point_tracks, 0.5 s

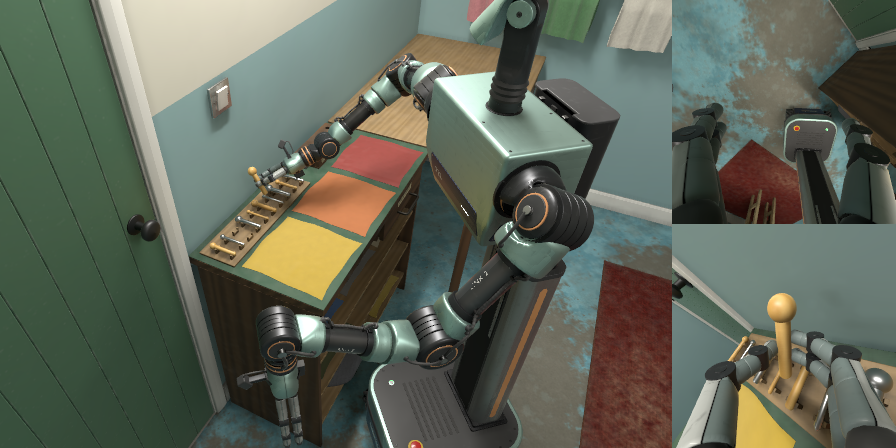R -233 -128 1545, -87 49 0, -13 -23 97, 10, tips 0 -13 145, 12 13 146, -12 13 146. L -100 363 1005, -1 76 66, -24 -64 73, 126, tips 0 75 145, 12 -74 147, -12 -74 147. Base. Camera 1828, 1 -75 -66
0: (293.5, 162.5, 1.545)
1: (259.6, 182.2, 1.531)
2: (259.8, 180.8, 1.560)
3: (0.000, -0.013, 0.145)
4: (0.012, 0.013, 0.146)
5: (-0.012, 0.013, 0.146)
10: (281.3, 369.9, 0.926)
11: (279.3, 372.4, 1.058)
12: (291.6, 438.0, 0.951)
13: (0.000, 0.075, 0.145)
14: (0.012, -0.074, 0.147)
15: (-0.012, -0.074, 0.147)
base: (0.000, 0.000, 0.000)

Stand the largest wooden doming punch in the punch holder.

0: (314.0, 153.5, 1.625)
1: (277.6, 159.8, 1.625)
2: (278.4, 158.3, 1.644)
3: (0.000, 0.006, 0.135)
4: (0.012, -0.002, 0.140)
5: (-0.012, -0.002, 0.140)
10: (281.6, 369.7, 0.926)
11: (279.5, 372.2, 1.058)
12: (291.8, 437.8, 0.951)
